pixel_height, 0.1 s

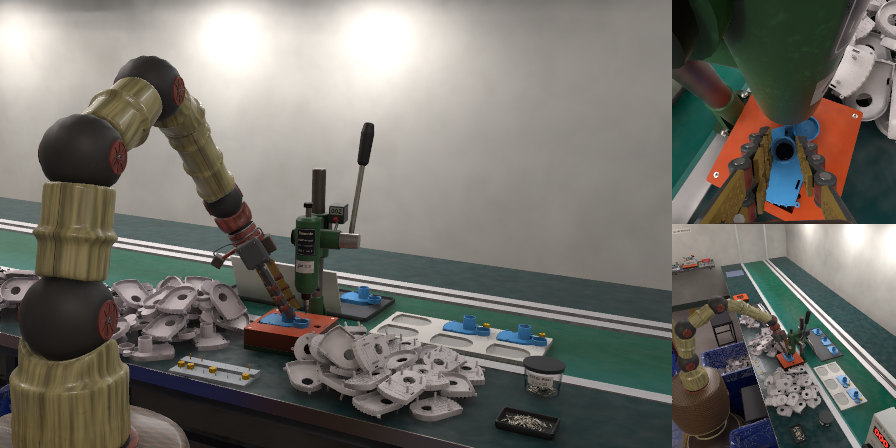R -90 515 1620, 51 86 5, 7 1 -100, 28. Base. Camera 596, 1 20 98, 100 -3 0

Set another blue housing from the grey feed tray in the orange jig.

R286307080500500500515 B500500500
